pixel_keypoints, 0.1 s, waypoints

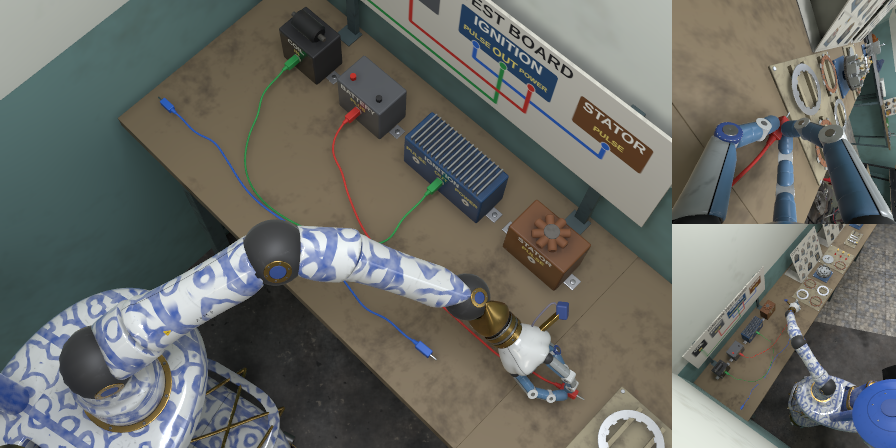R 385 272 1494, 71 63 32, -26 66 -71, 6, tips 0 -15 146, 4 3 142, -10 8 146. Camera 1550, -5 -38 -92

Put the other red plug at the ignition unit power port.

R683678498729733497728747500t500505498i503502502m501492498
